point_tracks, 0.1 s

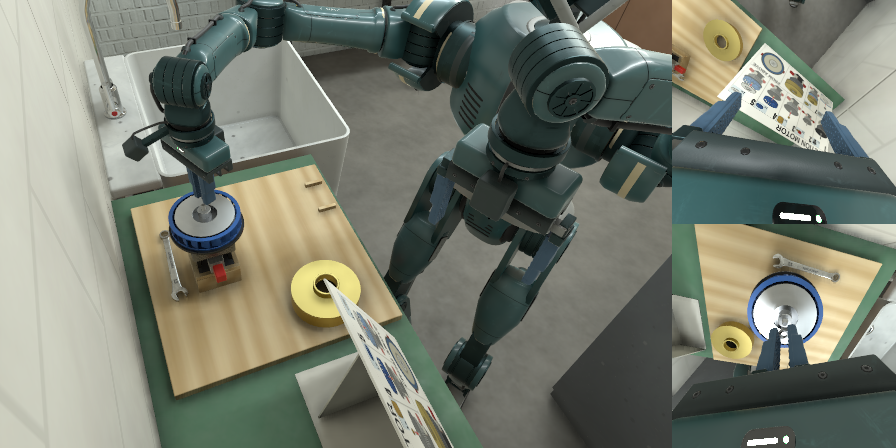R -215 -51 840, -5 66 75, -75 -52 40, 12. L 162 18 566, -6 66 75, 75 53 -40, 110. Base. Camera 839, 6 -66 -75
0: (191.7, 133.8, 0.750)
1: (209.6, 196.7, 0.834)
2: (196.9, 186.9, 0.847)
10: (518.6, 157.0, 0.477)
11: (535.9, 273.2, 0.540)
12: (433.8, 208.8, 0.593)
base: (0.000, 0.000, 0.000)

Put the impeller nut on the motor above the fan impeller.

0: (189.5, 137.8, 0.754)
1: (204.9, 198.1, 0.841)
2: (196.5, 192.1, 0.848)
10: (518.8, 157.0, 0.476)
11: (536.0, 273.2, 0.540)
12: (433.9, 208.7, 0.593)
